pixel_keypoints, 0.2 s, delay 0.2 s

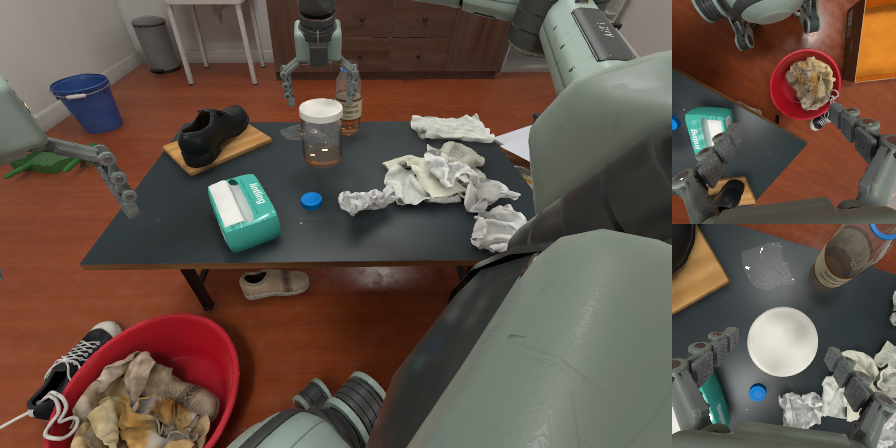R -34 -273 667, -1 48 88, 100 -4 3, 116. L -289 19 322, 0 71 71, -70 51 -51, 116. Camera 427, 0 -71 -71

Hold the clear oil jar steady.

R478238444451312470513310463 L144377498
